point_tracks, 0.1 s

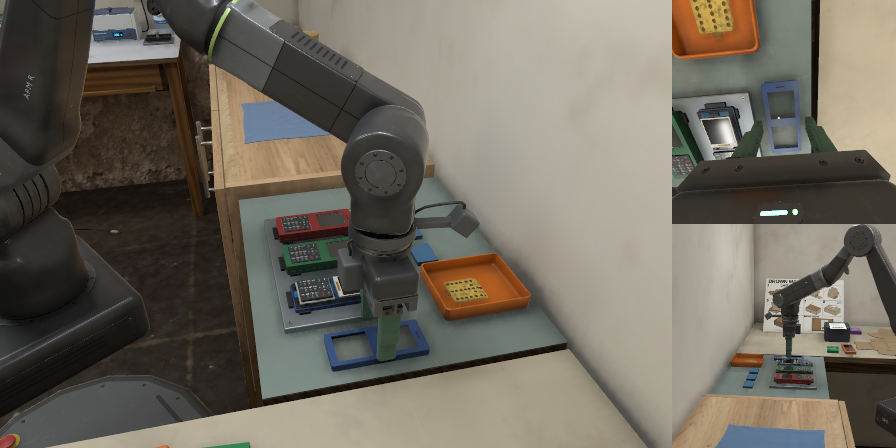R 49 123 605, 1 83 55, 21 54 -82, 60. Camera 469, -1 -83 -55
0: (380.6, 244.7, 0.538)
1: (367.5, 304.2, 0.637)
2: (386.6, 352.1, 0.572)

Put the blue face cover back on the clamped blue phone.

0: (380.1, 247.9, 0.541)
1: (367.2, 306.6, 0.640)
2: (386.1, 354.5, 0.575)
